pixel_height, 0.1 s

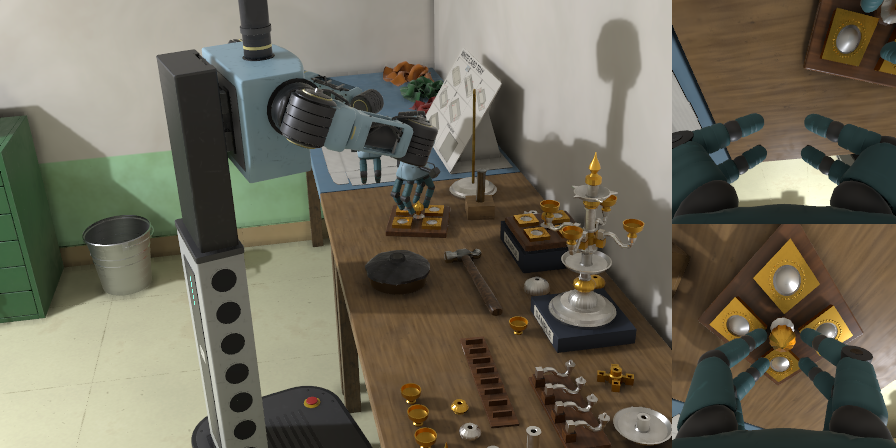R 147 915 1922, 0 100 0, -77 0 -64, 34, tips 19 -25 131, 19 25 131, -19 25 131, -19 -25 131. L 40 891 2028, 0 100 0, -1 0 -100, 34, tips 19 25 110, 19 -25 109, -19 -25 110, -19 25 110. Base. Camera 967, -3 45 89, 100 6 0

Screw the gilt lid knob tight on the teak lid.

R411204053500429500499t500500500i500501500m500500500r500500500 L370181076500500500499t500501501i500500500m500500500r500500500 B500500500
